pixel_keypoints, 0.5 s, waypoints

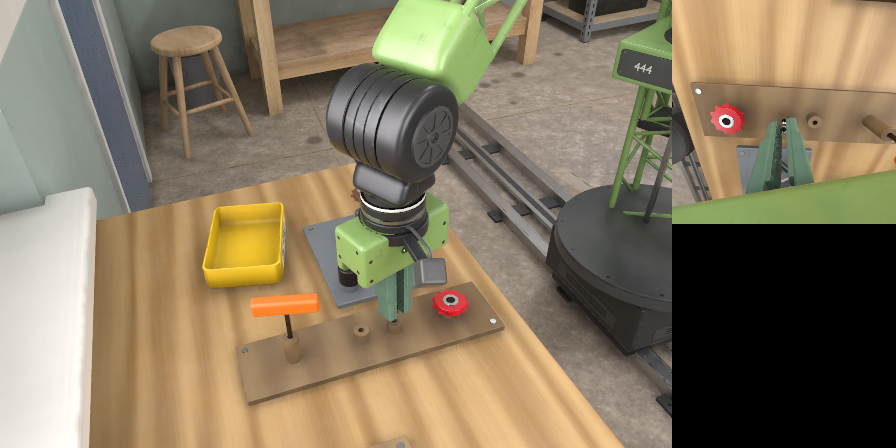R 66 102 661, 7 79 60, -82 39 -42, 9. Camera 517, -7 -79 -60

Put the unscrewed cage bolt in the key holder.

R555523512563638508550650514
